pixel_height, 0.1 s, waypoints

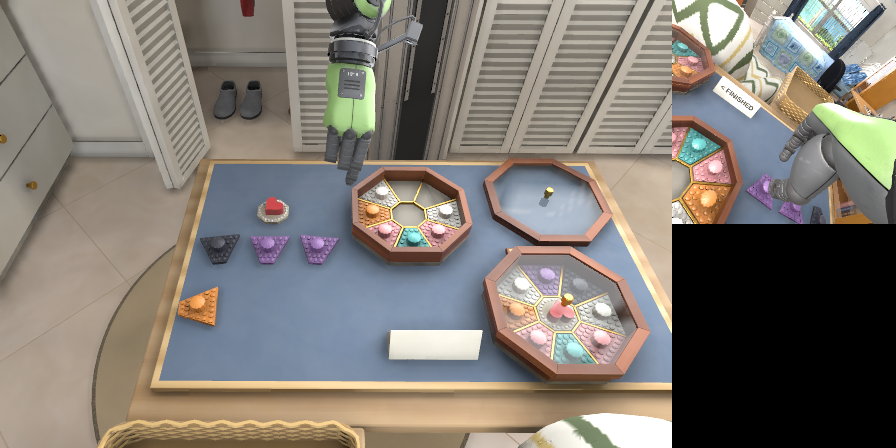R 24 450 499, -9 99 -8, -3 -9 -100, 14, tips 15 26 124, 16 68 126, 6 43 74, -10 40 66. Base. Camera 604, 1 75 66, 100 -1 0

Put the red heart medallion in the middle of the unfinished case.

R312159152495516518501t501500500i499500500m500500499r500500500 B500500500
